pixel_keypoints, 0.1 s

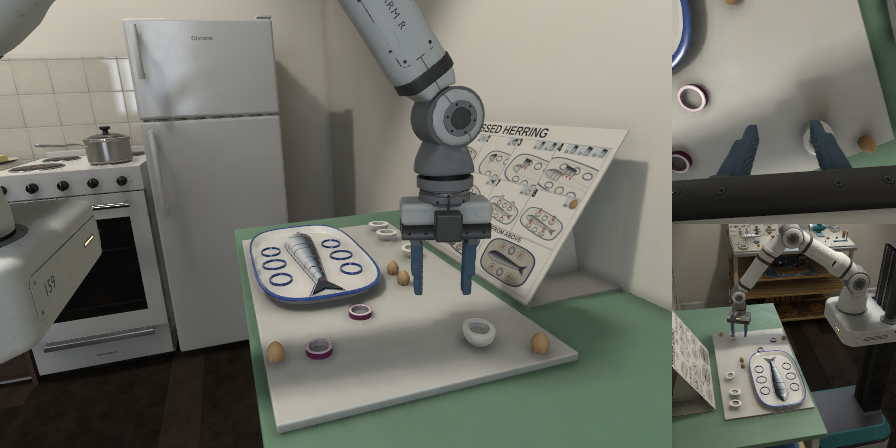R 146 83 562, 5 95 30, 99 -2 -10, 53. Camera 327, -4 -96 -29

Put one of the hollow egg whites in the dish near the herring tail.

R640485451607614459664617449
